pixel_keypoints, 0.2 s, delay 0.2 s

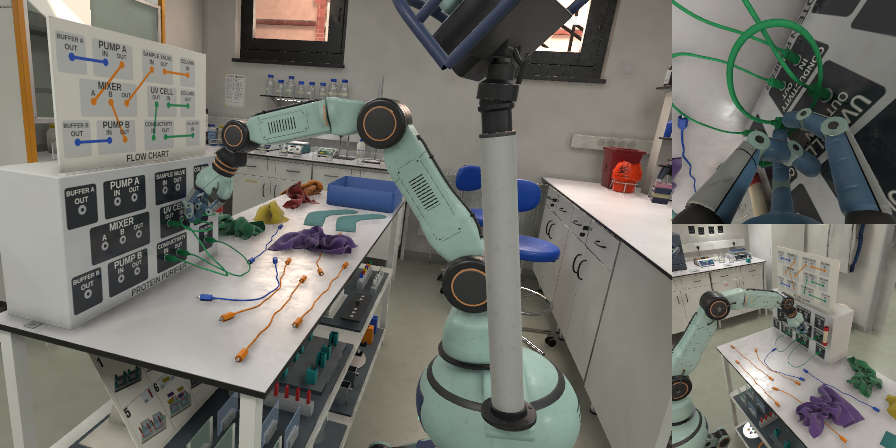R -360 -17 1128, -55 76 34, -79 -61 9, 18, tips 0 28 102, 11 0 142, -12 1 143. Base. Camera 455, 8 -96 -25

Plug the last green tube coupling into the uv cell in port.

R375432503359492504350482503t500500500i481496490m519497488
